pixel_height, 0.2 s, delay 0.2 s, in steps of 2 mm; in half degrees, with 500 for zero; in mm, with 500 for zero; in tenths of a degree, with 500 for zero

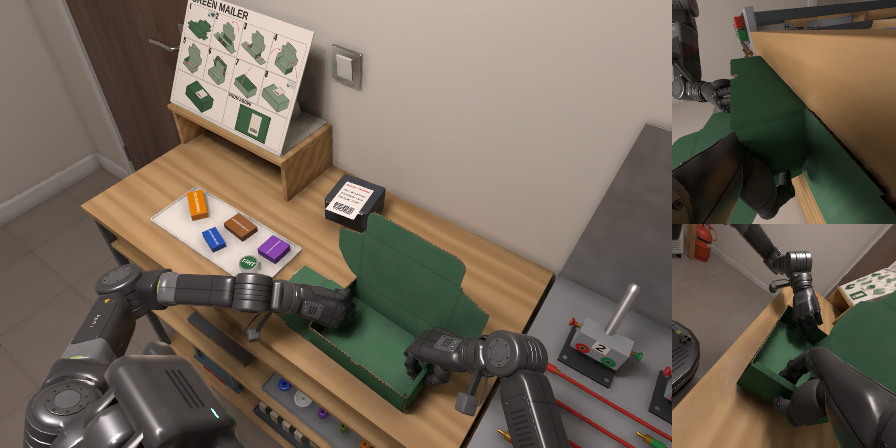R 161 822 388, -8 100 1, -77 -7 64, 7, tips 15 34 123, 23 56 125, 6 57 124, -10 42 60, -22 40 54. L 22 835 564, 52 51 69, -78 -6 63, 0, tips 17 -34 107, 20 -48 106, 6 -47 65, -10 -43 56, -22 -42 51. Base. Camera 1686, 0 73 69, 100 0 0

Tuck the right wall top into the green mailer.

R421374432507500508493t502522492i499490497m500494498r500500499l500500499 L345301423502500498500t499484491i503514488m500501499r500500500l500500500 B500500500
